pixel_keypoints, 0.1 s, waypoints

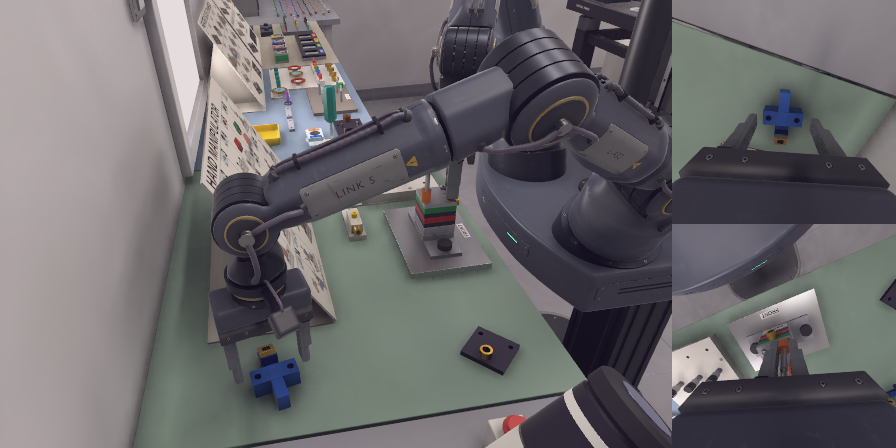R 196 -61 831, 4 83 56, -14 56 -82, 14. L -83 175 630, 4 83 56, -93 24 -28, 76. Base. Camera 1323, -4 -83 -56

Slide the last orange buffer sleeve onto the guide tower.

R620346501613436506615456496 L427617527402736524473700523 B501500500
